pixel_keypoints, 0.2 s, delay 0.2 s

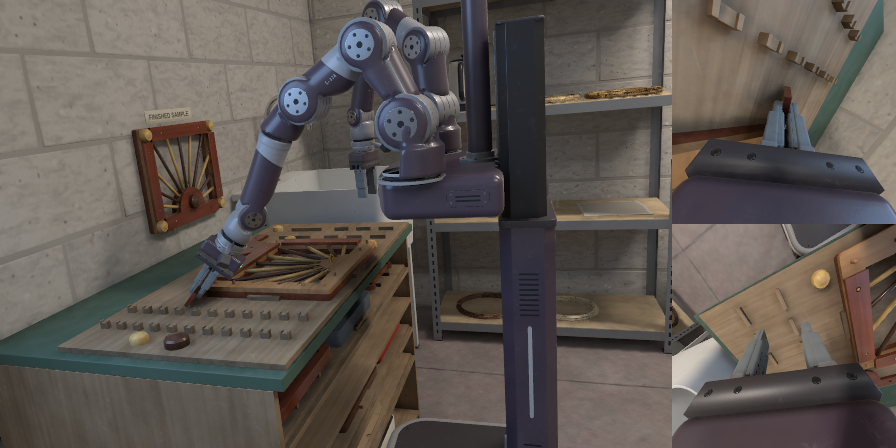R 94 -96 1617, 11 97 22, -55 24 -80, 47. L -313 149 1237, -58 78 24, -81 -58 -7, 8. Base. Camera 435, -10 -97 -22

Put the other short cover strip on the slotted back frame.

R527391500 L381535500352591505359598504 B500500500
